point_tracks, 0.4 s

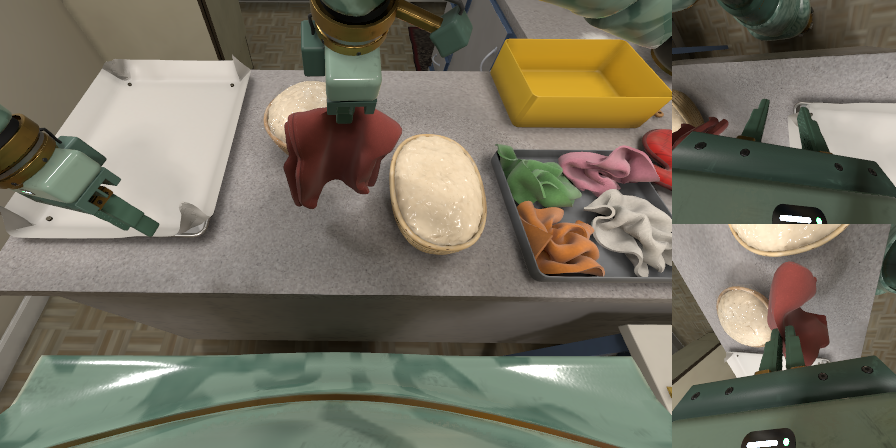R 11 -147 365, -3 20 98, 4 98 -20, 7. L -269 -1 379, 26 48 84, -92 -15 37, 40. Base. Head 0 60. Camera 499, 0 -50 -87
0: (350.8, 25.3, 0.247)
1: (342.9, 99.0, 0.367)
2: (343.7, 117.5, 0.362)
10: (28.5, 162.6, 0.279)
11: (119.1, 218.7, 0.390)
12: (148.2, 225.4, 0.368)
base: (0.000, 0.000, 0.000)
head: (0.002, 1.048)

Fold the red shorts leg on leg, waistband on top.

0: (418.2, -55.5, 0.212)
1: (385.6, 52.1, 0.333)
2: (387.0, 73.0, 0.328)
10: (28.8, 162.8, 0.279)
11: (119.2, 218.8, 0.390)
12: (148.4, 225.5, 0.368)
